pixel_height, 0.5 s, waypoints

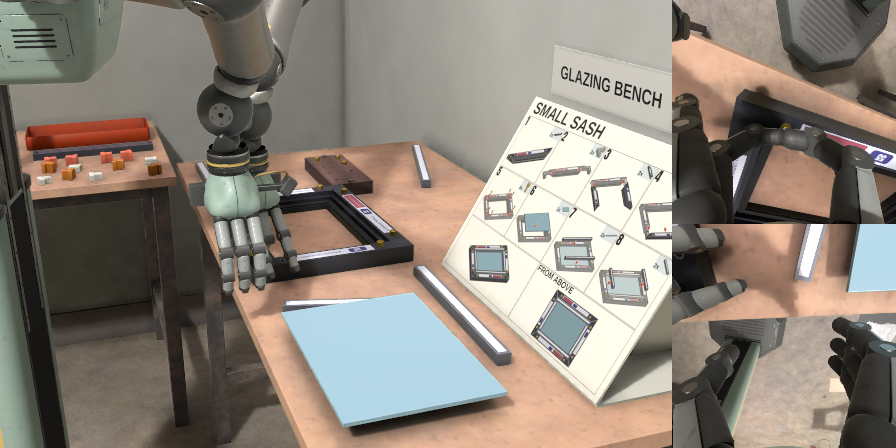R -154 469 1076, 0 100 0, 33 0 -94, 99, tips 0 -59 145, 23 58 147, 0 58 147, -23 58 147. L -143 514 1228, -1 100 -1, -58 0 81, 0, tips 0 7 124, 23 -90 139, 0 -5 125, -23 -91 139. Base. Camera 548, 0 35 94, 100 1 0

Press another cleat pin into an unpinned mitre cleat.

R236264079500500500501t500500500i500500500m500501500r500499500 L250262015501500500500t500487496i500506504m500523488r500507503 B500500500
